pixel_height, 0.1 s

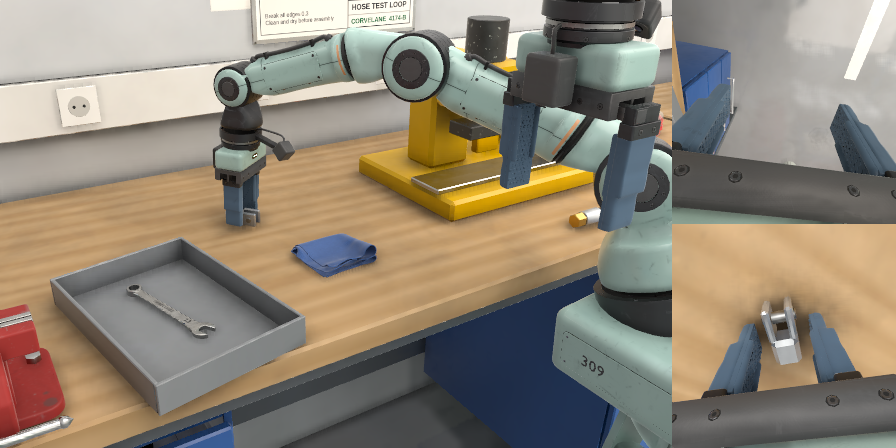R -163 450 1030, -5 100 1, -34 0 -94, 46. L 187 197 496, 0 100 0, 52 0 -86, 94. Camera 470, 0 42 91, 100 0 0

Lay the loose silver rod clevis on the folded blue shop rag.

R241211021500500500500 L562190273
